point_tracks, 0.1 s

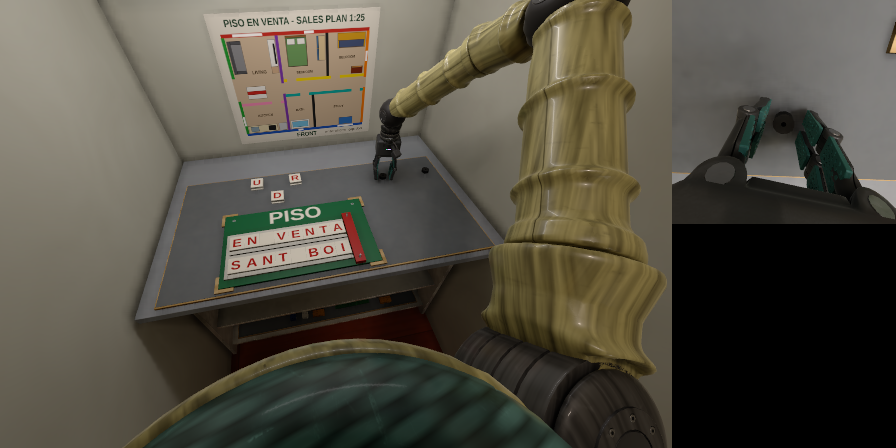R 182 -197 995, 0 67 74, -100 -3 3, 45. Head -25 48. Camera 648, 0 -67 -74
0: (387.0, 143.4, 0.906)
1: (391.0, 171.7, 0.994)
2: (374.0, 171.3, 0.996)
head: (-0.436, 0.839)

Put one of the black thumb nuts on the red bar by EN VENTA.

0: (386.6, 144.8, 0.910)
1: (390.6, 172.8, 0.999)
2: (373.7, 172.4, 1.001)
